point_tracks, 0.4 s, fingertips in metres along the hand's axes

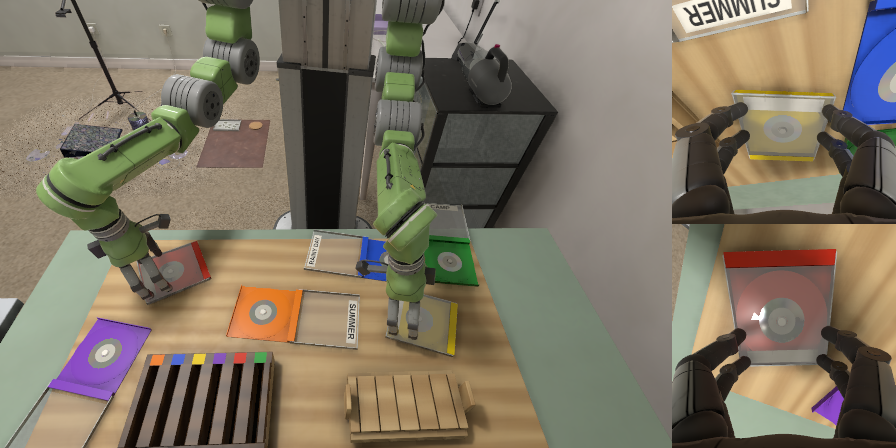R -387 102 736, 7 63 78, 49 66 -57, 84, tips 18 -50 147, 18 50 147, -18 48 146, -18 -50 145. L 144 171 697, 16 71 69, 27 -70 66, 83, tips 19 50 146, 18 -49 146, -18 -50 147, -18 50 147. Base. Camera 662, 4 -67 -75
0: (121.3, 237.7, 0.642)
1: (147.7, 253.9, 0.765)
2: (157.0, 290.2, 0.706)
3 thumb: (0.018, -0.050, 0.147)
4 index: (0.018, 0.050, 0.147)
5 middle: (-0.018, 0.048, 0.146)
6 ring: (-0.018, -0.050, 0.145)
10: (405.5, 271.9, 0.615)
11: (410.1, 287.2, 0.731)
12: (403.0, 331.5, 0.664)
13 thumb: (0.019, 0.050, 0.146)
14 index: (0.018, -0.049, 0.146)
15 middle: (-0.018, -0.050, 0.147)
16 ring: (-0.018, 0.050, 0.147)
base: (0.000, 0.000, 0.000)

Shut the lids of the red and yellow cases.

0: (119.2, 234.4, 0.636)
1: (147.0, 249.2, 0.762)
2: (157.2, 288.0, 0.699)
3 thumb: (0.018, -0.055, 0.147)
4 index: (0.018, 0.055, 0.147)
5 middle: (-0.018, 0.059, 0.147)
6 ring: (-0.018, -0.057, 0.147)
10: (403.0, 276.3, 0.621)
11: (408.4, 289.4, 0.739)
12: (400.7, 335.5, 0.670)
13 thumb: (0.019, 0.051, 0.146)
14 index: (0.018, -0.053, 0.147)
15 middle: (-0.018, -0.051, 0.147)
